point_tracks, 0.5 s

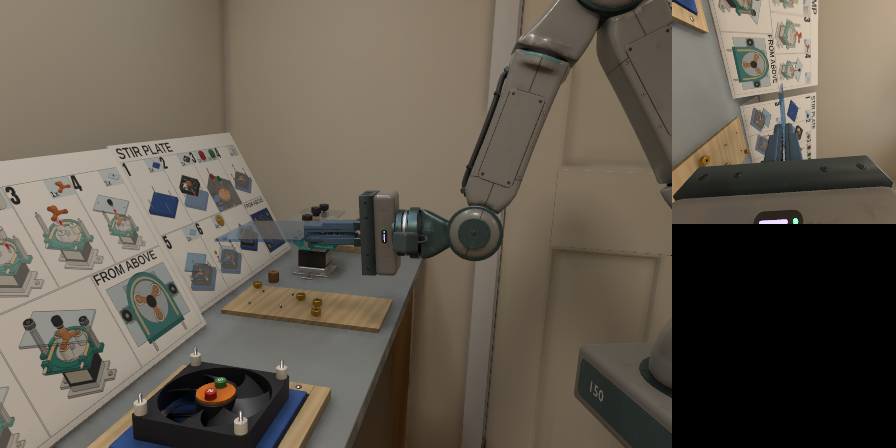R -32 11 779, -96 0 27, -5 -98 -20, 3. Base. Camera 341, 2 -98 -22
0: (396.2, 231.7, 0.747)
1: (313.2, 238.9, 0.781)
2: (312.3, 223.2, 0.776)
base: (0.000, 0.000, 0.000)

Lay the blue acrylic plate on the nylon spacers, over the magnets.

0: (397.5, 277.7, 0.630)
1: (299.3, 278.8, 0.663)
2: (298.8, 262.9, 0.659)
